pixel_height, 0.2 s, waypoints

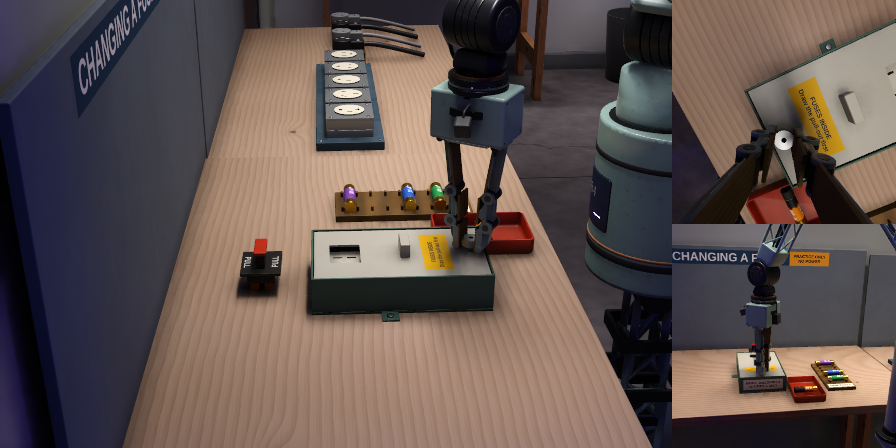R 203 663 1355, 0 100 0, -85 0 52, 24. Camera 756, -1 43 90, 100 2 0

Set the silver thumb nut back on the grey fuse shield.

R470232093500500500516
